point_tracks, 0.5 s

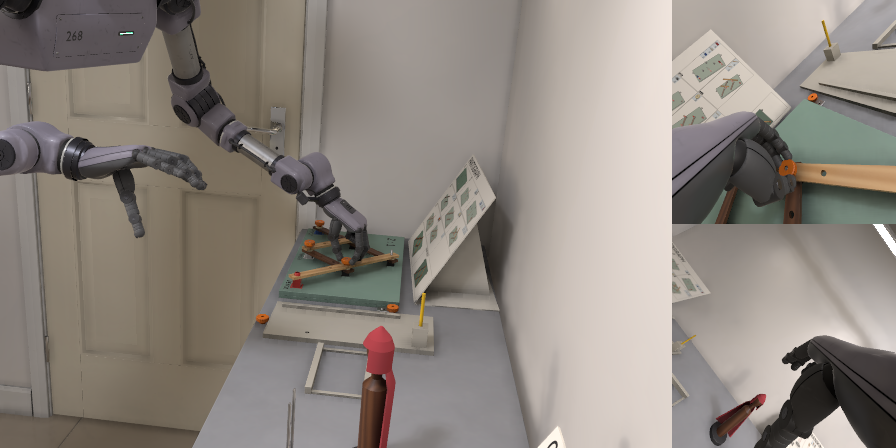R -254 -27 1136, 61 79 -2, 79 -61 -5, 96, tips 15 -12 123, 26 105 124, 5 106 125, -16 106 122, -40 102 103. L 24 79 1774, -6 95 31, -94 -16 31, 17, tips 14 -32 123, 22 -64 125, 5 -63 125, -12 -43 57, -28 -40 52. Base. Camera 690, 6 -95 -31
0: (119.1, 143.0, 1.138)
1: (137.6, 228.8, 1.139)
2: (197.1, 181.7, 1.134)
3: (0.015, -0.012, 0.123)
4: (0.026, 0.105, 0.124)
5: (0.005, 0.106, 0.125)
6: (-0.016, 0.106, 0.122)
7: (-0.040, 0.102, 0.103)
10: (348.6, 208.2, 1.737)
11: (338.0, 255.2, 1.780)
12: (352.5, 257.9, 1.768)
13: (0.014, -0.032, 0.123)
14: (0.022, -0.064, 0.125)
15: (0.005, -0.063, 0.125)
16: (-0.012, -0.043, 0.057)
17: (-0.028, -0.040, 0.052)
base: (0.000, 0.000, 0.000)

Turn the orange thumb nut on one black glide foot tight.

0: (118.9, 143.0, 1.138)
1: (137.5, 228.8, 1.139)
2: (196.9, 181.8, 1.133)
10: (348.4, 208.4, 1.737)
11: (341.9, 255.4, 1.782)
12: (348.2, 258.2, 1.767)
13: (0.019, -0.063, 0.110)
14: (0.021, -0.047, 0.119)
15: (0.005, -0.047, 0.118)
16: (-0.012, -0.042, 0.056)
17: (-0.027, -0.040, 0.051)
